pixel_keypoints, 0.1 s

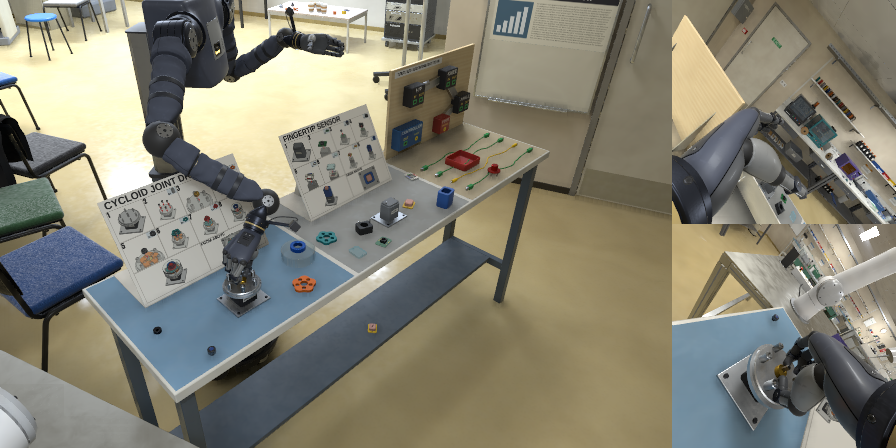R -256 152 1385, -24 87 43, -33 35 -88, 7, tips 17 31 106, 18 61 108, 7 44 68, -10 42 60, -21 40 54. L -37 -624 1827, 28 59 -76, -96 19 -20, 96, tips 15 12 123, 21 -106 124, 4 -106 125, -13 -107 122, -28 -104 102. Base. Camera 963, 1 -83 -56

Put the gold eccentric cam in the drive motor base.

R411527501406582498403586503t500501500i500495498m500500500r500500500l500500500 L480220500
